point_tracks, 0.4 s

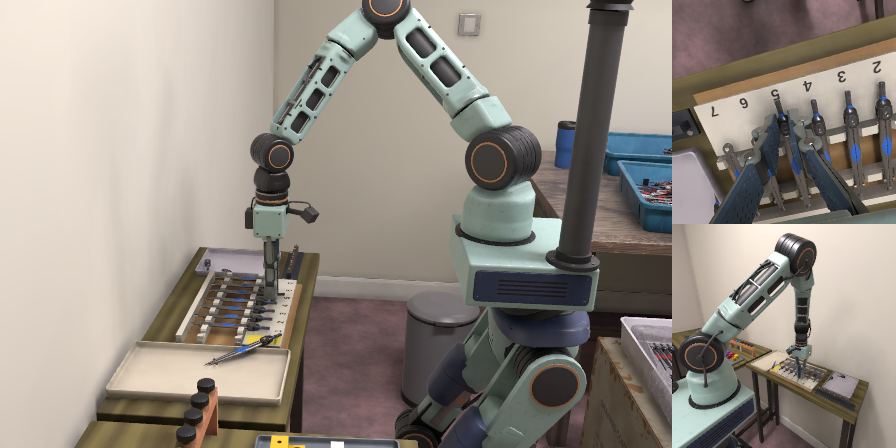R -131 128 1537, -3 94 33, -5 32 -94, 13. Base. Camera 1471, 4 -94 -33
0: (270.7, 230.6, 1.497)
1: (271.5, 283.0, 1.552)
2: (269.4, 289.5, 1.521)
base: (0.000, 0.000, 0.000)

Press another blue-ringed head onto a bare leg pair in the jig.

0: (265.2, 230.7, 1.498)
1: (265.8, 284.4, 1.547)
2: (264.4, 288.3, 1.528)
